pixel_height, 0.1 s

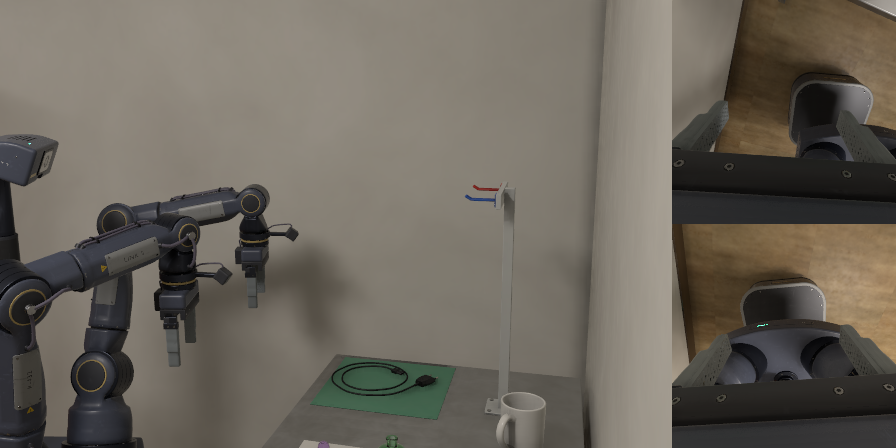R -298 511 1328, 0 100 0, -5 0 -100, 110. L -192 511 1660, 0 100 0, -5 0 -100, 110. Base. Camera 692, 0 20 98, 100 2 0

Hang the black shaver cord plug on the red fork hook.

R182346182 L256294181
